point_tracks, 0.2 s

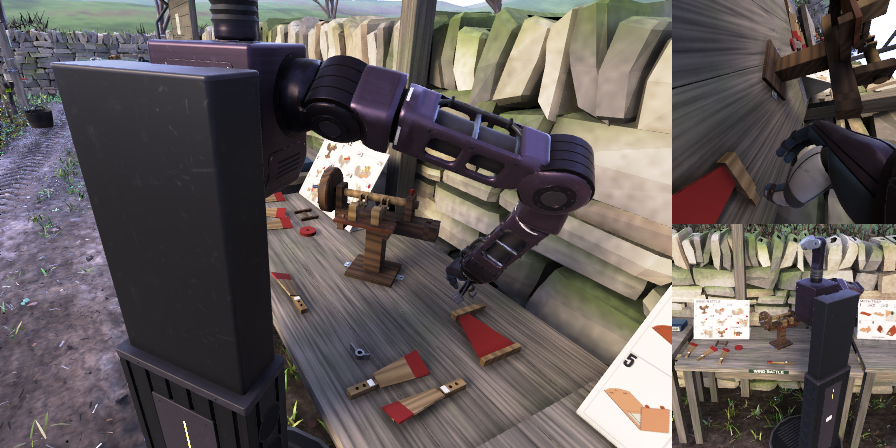R 314 159 913, 44 67 60, -44 -43 79, 35, tips 13 16 105, 20 63 106, 5 63 105, -8 34 55, -18 33 50. Base. Camera 617, 3 -90 -44
0: (451.4, 258.0, 0.841)
1: (471.7, 294.6, 0.892)
2: (455.8, 281.9, 0.935)
3: (0.013, 0.016, 0.105)
4: (0.020, 0.063, 0.106)
5: (0.005, 0.063, 0.105)
6: (-0.008, 0.034, 0.055)
7: (-0.018, 0.033, 0.050)
base: (0.000, 0.000, 0.000)

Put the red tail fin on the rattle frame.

0: (456.8, 259.3, 0.843)
1: (476.7, 296.5, 0.893)
2: (460.7, 283.9, 0.936)
3: (0.013, 0.016, 0.104)
7: (-0.017, 0.032, 0.050)
